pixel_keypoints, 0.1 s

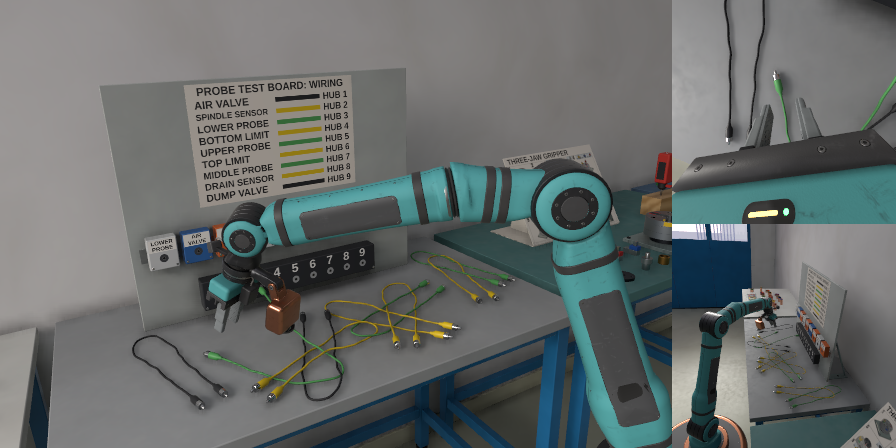R -224 199 1026, -28 84 46, 48 -29 82, 33. Base. Camera 582, -5 -95 -30

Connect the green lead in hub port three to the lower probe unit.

R402577499382656497398639498
